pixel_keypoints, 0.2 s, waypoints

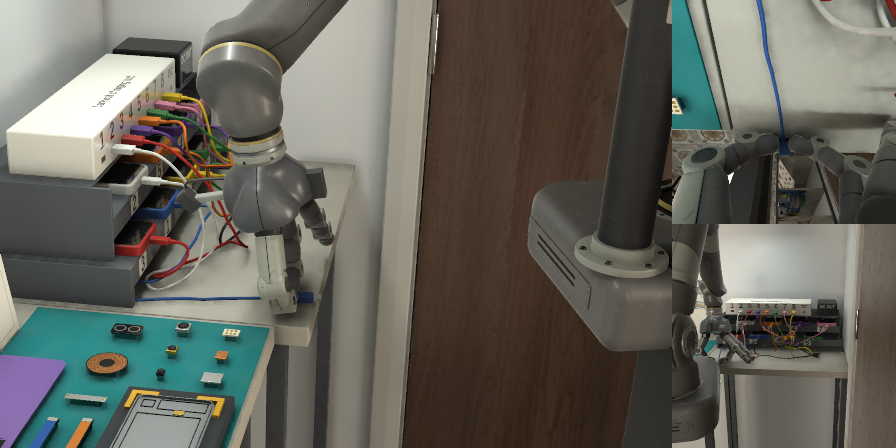R -53 83 1230, 17 89 41, 10 -43 90, 11, tips 0 -18 158, 30 125 157, 0 16 160, -30 125 157. Base. Camera 1415, 4 -92 -39

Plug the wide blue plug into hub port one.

R434467500453612504456600496t500503498i500496503m500494497r500497503
